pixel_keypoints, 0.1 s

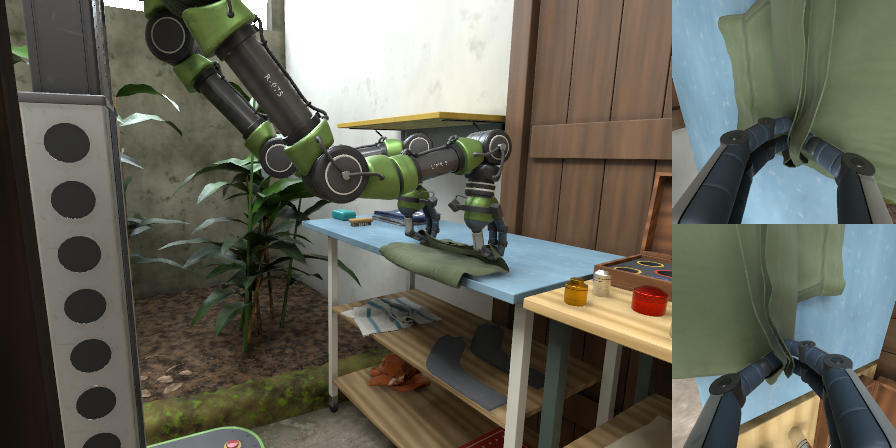R 356 62 919, 40 80 45, 69 -59 43, 0, tips 0 -9 146, 12 6 147, -12 8 148. L 251 30 1094, 45 81 36, -78 56 -27, 0, tips 0 17 143, 12 0 145, -12 1 146. Base. Camera 1073, 0 -98 -18

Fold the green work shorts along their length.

R640469493653536496657527495t500528483i500478488m500477488 L572455496589512497593505497t500480491i500515492m500518489 B500500500
